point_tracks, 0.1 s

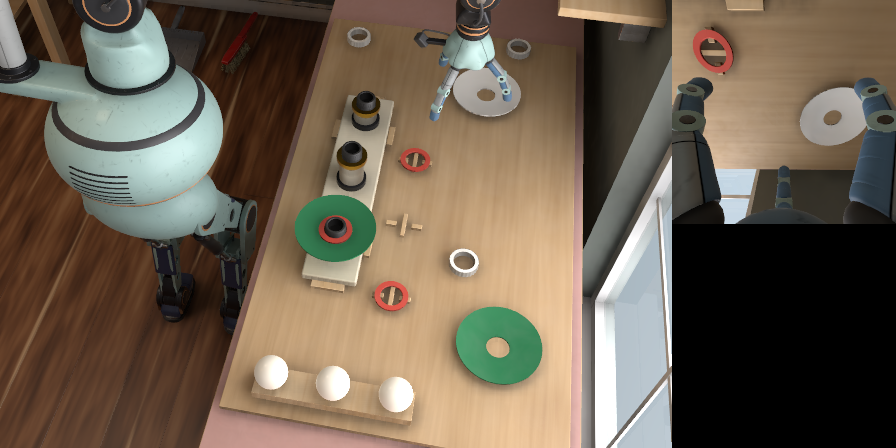R 247 -262 1507, 0 59 81, 65 -61 45, 142, tips 0 -89 143, 76 44 143, -77 45 143. Base. Camera 1187, -1 -59 -81
0: (468.8, 42.4, 1.410)
1: (436.0, 112.4, 1.471)
2: (483.8, 68.5, 1.543)
3: (0.000, -0.089, 0.143)
4: (0.076, 0.044, 0.143)
5: (-0.077, 0.045, 0.143)
base: (0.000, 0.000, 0.000)

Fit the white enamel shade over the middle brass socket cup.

0: (484.5, 29.8, 1.442)
1: (452.1, 98.8, 1.504)
2: (498.4, 55.8, 1.575)
4: (0.077, 0.044, 0.143)
